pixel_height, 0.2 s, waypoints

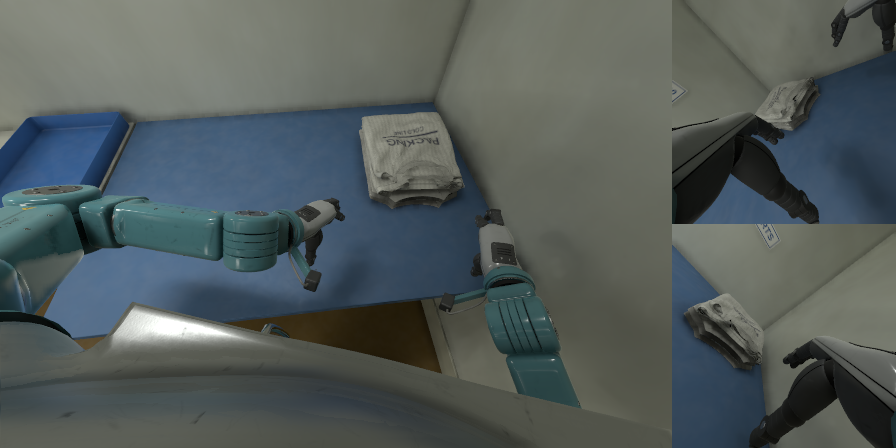R 299 471 245, 27 85 45, 15 -50 85, 96, tips 15 -12 123, 21 102 125, 4 106 125. L -22 461 256, 10 99 10, -50 14 -85, 96, tips 15 12 123, 21 -105 125, 4 -106 126. Base. Head 12 58. Camera 630, 0 85 53, 100 0 0

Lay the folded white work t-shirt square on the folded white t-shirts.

done
